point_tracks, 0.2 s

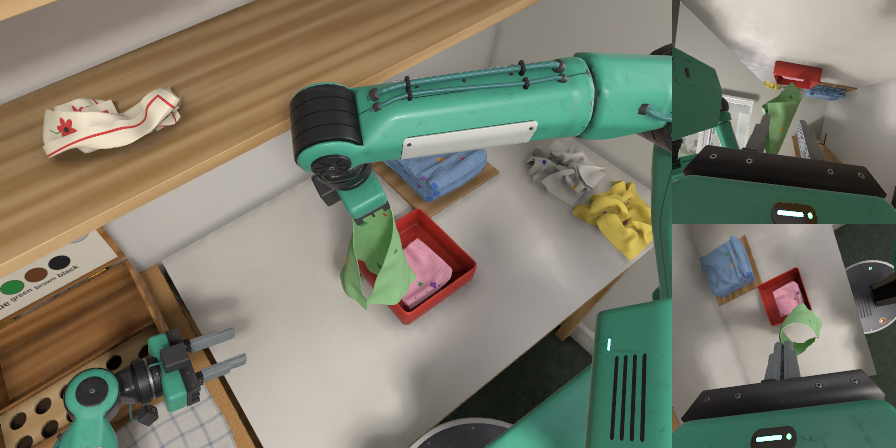R 42 -32 659, 25 30 92, 42 82 -38, 2. L -170 204 766, 84 -21 50, -49 -69 53, 40. Base. Camera 938, -7 -58 -81
0: (345.4, 165.5, 0.548)
1: (361.2, 194.3, 0.663)
2: (368.1, 206.7, 0.655)
10: (156.9, 373.9, 0.706)
11: (225.2, 331.9, 0.782)
12: (238.9, 362.2, 0.750)
base: (0.000, 0.000, 0.000)

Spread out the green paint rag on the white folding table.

0: (343.3, 166.1, 0.549)
1: (362.5, 196.2, 0.662)
2: (367.7, 207.9, 0.654)
10: (156.9, 373.9, 0.706)
11: (225.2, 331.9, 0.782)
12: (238.9, 362.1, 0.750)
